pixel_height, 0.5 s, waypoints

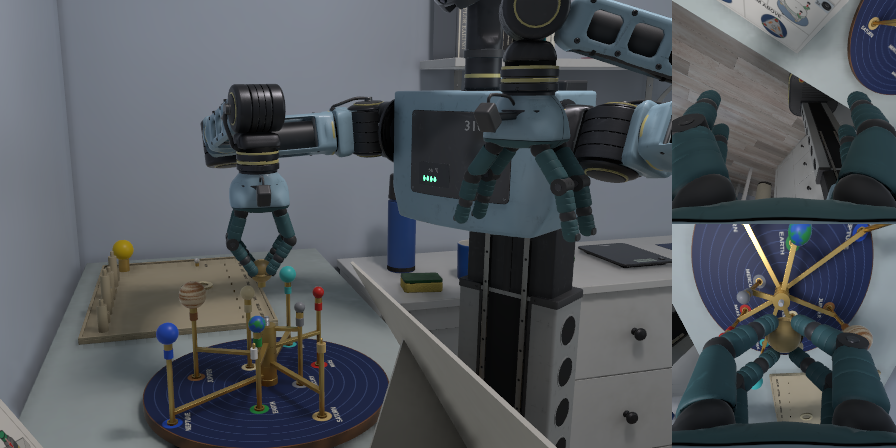R -109 248 902, 0 100 1, -98 1 -21, 10, tips 19 -12 131, 19 14 131, -19 13 131, -19 -12 131. L 205 141 698, 0 100 0, -70 0 71, 112, tips 19 66 131, 19 -66 131, -19 -66 131, -19 66 131. Base. Camera 448, 0 21 98, 100 0 0

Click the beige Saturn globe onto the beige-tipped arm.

R319289194499448500490t499511495i500483492m500483492r500516493 L521217306500500500500 B500500500
